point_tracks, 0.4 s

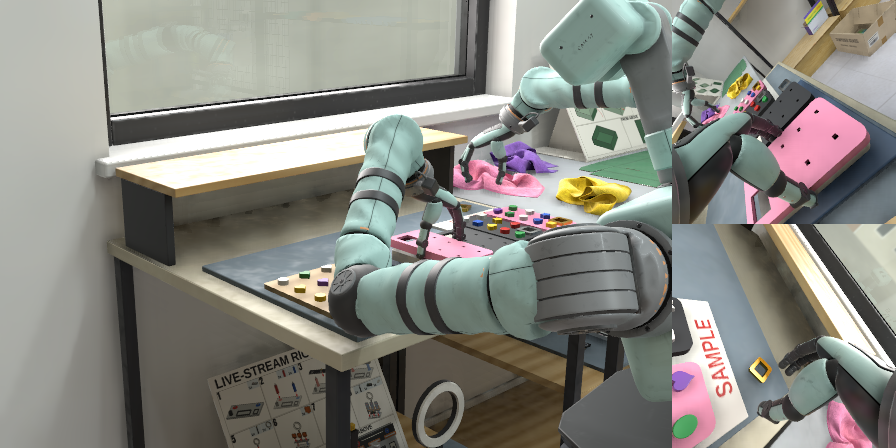R 292 -91 1749, 0 96 28, -93 -10 36, 47, tips 13 10 105, 17 70 105, 3 69 106. L 164 34 1395, 0 96 28, -75 18 -63, 73, tips 13 3 105, 17 -82 105, 3 -83 105. Base. Camera 479, 0 -96 -28
0: (485.4, 116.7, 1.715)
1: (499.7, 178.4, 1.736)
2: (466.0, 175.6, 1.761)
3: (0.013, 0.010, 0.105)
4: (0.017, 0.070, 0.105)
5: (0.003, 0.069, 0.106)
10: (441.7, 170.5, 1.361)
11: (418.6, 250.7, 1.366)
12: (458.6, 238.9, 1.425)
13: (0.013, 0.003, 0.105)
14: (0.017, -0.082, 0.105)
15: (0.003, -0.083, 0.105)
base: (0.000, 0.000, 0.000)

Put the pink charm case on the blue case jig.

0: (485.3, 116.8, 1.715)
1: (499.6, 178.4, 1.737)
2: (465.9, 175.6, 1.761)
5: (0.003, 0.069, 0.105)
10: (442.0, 171.7, 1.361)
11: (422.3, 251.0, 1.370)
12: (456.2, 241.1, 1.420)
13: (0.013, -0.014, 0.106)
14: (0.017, -0.071, 0.107)
15: (0.004, -0.075, 0.105)
